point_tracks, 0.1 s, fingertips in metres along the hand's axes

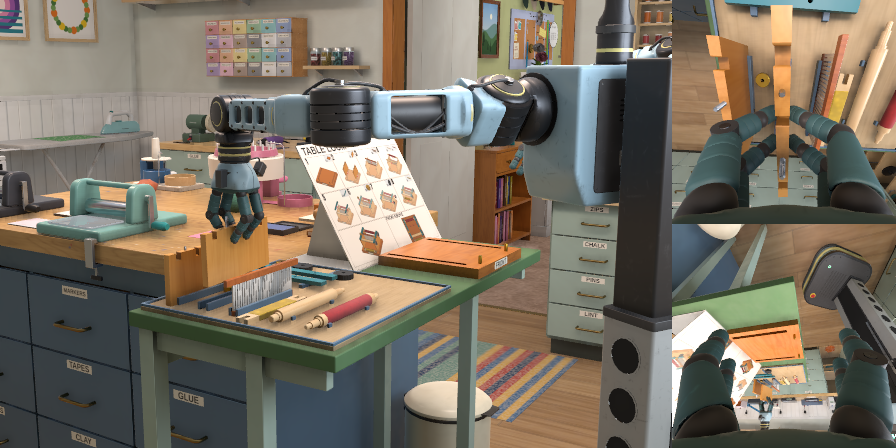R 493 -131 2019, -34 93 -17, 71 13 -69, 112, tips 19 -66 131, 19 66 131, -19 66 131, -19 -66 131. L -184 18 1546, 0 98 19, 86 10 -49, 4, tips 19 9 129, 19 -11 130, -19 -11 130, -19 10 130. Base. Camera 435, 0 -98 -18
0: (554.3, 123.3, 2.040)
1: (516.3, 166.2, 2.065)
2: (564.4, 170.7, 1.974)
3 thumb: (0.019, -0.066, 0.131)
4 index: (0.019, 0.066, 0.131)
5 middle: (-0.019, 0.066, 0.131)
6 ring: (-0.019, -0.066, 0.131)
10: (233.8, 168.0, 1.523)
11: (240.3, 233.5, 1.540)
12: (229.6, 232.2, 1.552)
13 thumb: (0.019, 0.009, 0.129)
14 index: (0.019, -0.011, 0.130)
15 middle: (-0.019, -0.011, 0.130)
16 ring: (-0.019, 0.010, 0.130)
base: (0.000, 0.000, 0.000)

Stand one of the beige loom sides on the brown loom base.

0: (554.5, 123.4, 2.041)
1: (516.5, 166.3, 2.066)
2: (564.6, 170.9, 1.975)
10: (259.1, 149.4, 1.549)
11: (264.8, 213.8, 1.568)
12: (255.2, 213.0, 1.575)
13 thumb: (0.019, -0.024, 0.104)
14 index: (0.019, 0.036, 0.083)
15 middle: (-0.019, 0.036, 0.083)
16 ring: (-0.019, -0.036, 0.083)
